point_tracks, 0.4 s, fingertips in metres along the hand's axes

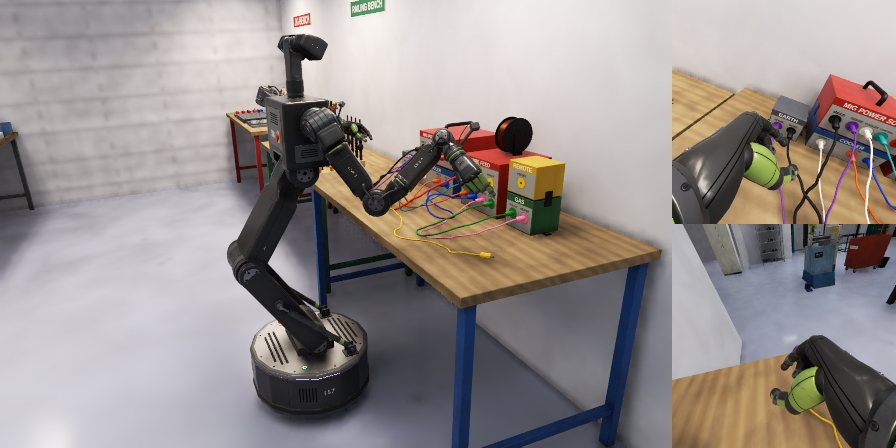R 478 -104 1511, 69 71 15, -16 35 -92, 18, tips 15 24 124, 15 71 125, 6 43 74, -10 40 66, -21 39 59. L 151 -407 2341, 66 72 -24, -60 31 -73, 18, tips 15 -23 124, 16 -70 125, 6 -43 74, -10 -40 66, -22 -39 59. Base. Camera 1457, -5 -94 -34
0: (464.5, 161.2, 1.492)
1: (489.0, 187.6, 1.528)
2: (490.7, 191.2, 1.493)
3 thumb: (0.015, 0.024, 0.124)
4 index: (0.015, 0.071, 0.125)
5 middle: (0.006, 0.043, 0.074)
6 ring: (-0.010, 0.040, 0.066)
7 little: (-0.021, 0.039, 0.059)
10: (349.9, 121.2, 2.369)
11: (364.3, 138.6, 2.327)
12: (368.8, 137.2, 2.355)
13 thumb: (0.015, -0.023, 0.124)
14 index: (0.016, -0.070, 0.125)
15 middle: (0.006, -0.043, 0.074)
16 ring: (-0.010, -0.040, 0.066)
17 little: (-0.022, -0.039, 0.059)
base: (0.000, 0.000, 0.000)

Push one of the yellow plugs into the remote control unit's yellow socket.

0: (455.3, 184.4, 1.526)
1: (480.9, 211.6, 1.545)
2: (479.4, 215.5, 1.512)
3 thumb: (0.014, 0.023, 0.124)
4 index: (0.015, 0.070, 0.125)
10: (349.9, 121.2, 2.370)
11: (364.3, 138.7, 2.327)
12: (368.8, 137.2, 2.355)
14 index: (0.015, -0.070, 0.125)
17 little: (-0.021, -0.039, 0.058)
